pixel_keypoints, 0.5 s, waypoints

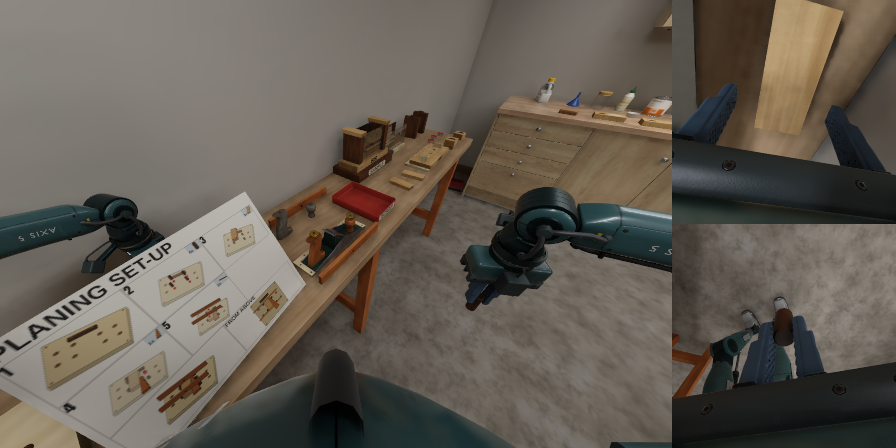R 282 143 443, 0 74 67, 99 9 -10, 17. L -445 131 580, 0 76 66, -86 -34 38, 85. Base. Head 0 41. Camera 553, 0 -75 -66

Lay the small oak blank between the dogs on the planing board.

R672548501634605498645607503 L313542561326574551348599554 B500500500
